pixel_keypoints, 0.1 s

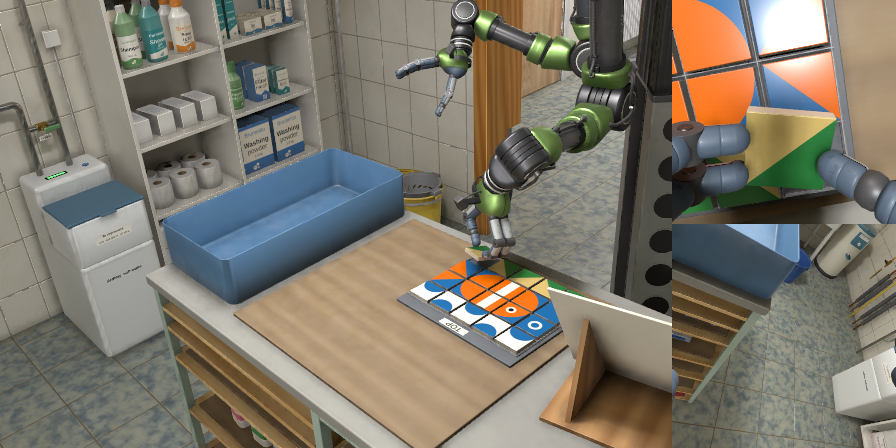R 220 -345 1885, -74 67 -2, -65 -72 24, 126, tips 0 -75 146, 12 74 147, -12 74 147. L 291 56 1431, -7 92 38, -37 -38 85, 36, tips 0 27 129, 12 -26 131, -12 -26 131. Base. Camera 815, -10 -87 -48

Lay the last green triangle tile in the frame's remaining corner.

R616256500t500500500i500500500m500500500 L648461512639534513653546526t500492497i500506498m500506498 B500500500
